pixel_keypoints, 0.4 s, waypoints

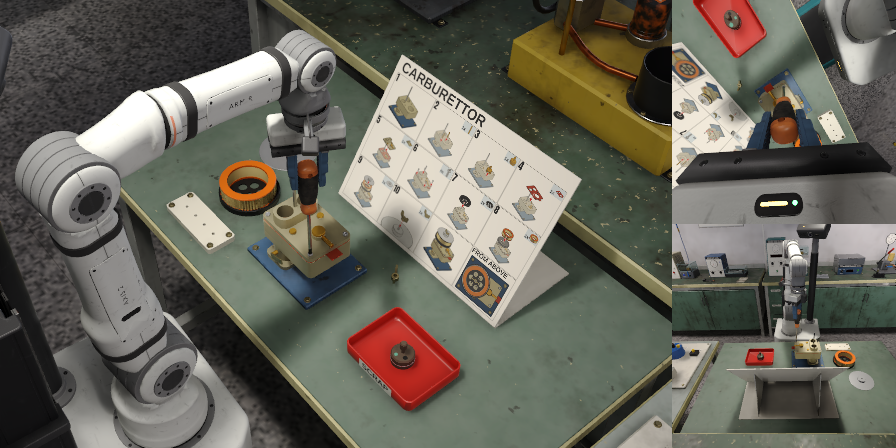R -44 -70 1446, 0 69 72, -98 14 -13, 32. Base. Camera 1292, 0 -68 -73

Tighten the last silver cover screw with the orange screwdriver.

R469345500475436496465429506 B500500500
